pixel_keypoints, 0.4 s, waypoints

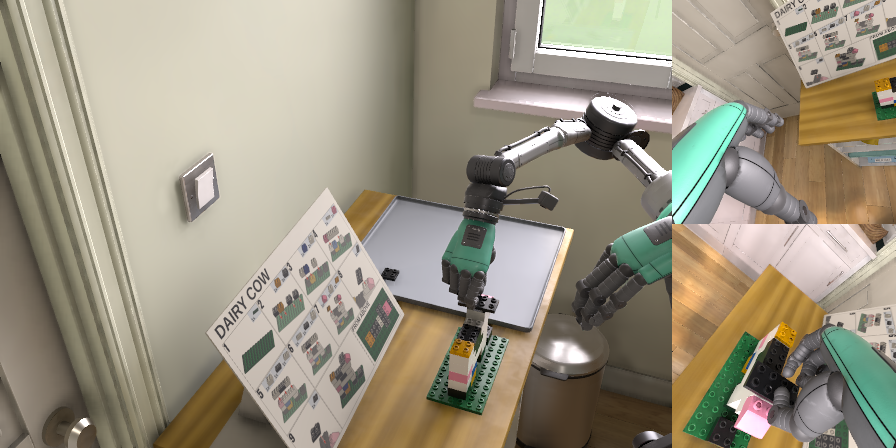R 237 130 1207, 5 84 54, -43 51 -75, 4, tips 18 33 107, 18 61 108, 6 44 74, -10 40 66, -22 39 60. L 355 99 854, 5 84 54, 100 -5 -1, 96, tips 15 12 123, 21 -106 124, 4 -106 125, -13 -107 122, -28 -104 102. Base. Camera 909, -5 -84 -54

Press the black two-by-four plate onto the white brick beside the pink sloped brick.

R641530504639610505634624502t500499500i500498499m500500500r500501500l500500500 L809496500 B500500500
